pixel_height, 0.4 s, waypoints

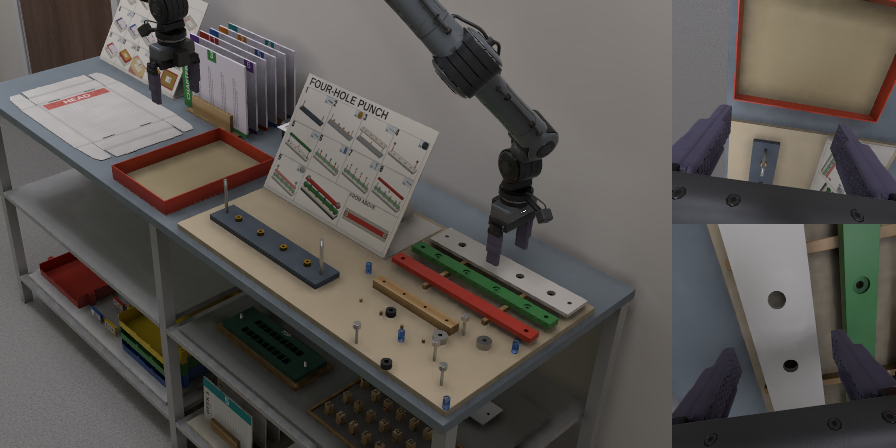R 384 1064 1615, 0 100 0, -74 0 -67, 85. L -357 880 1984, 0 100 0, 74 0 67, 94. Base. Camera 1145, 1 53 85, 100 -2 0

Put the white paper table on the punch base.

R504265043 L175091266 B500500500
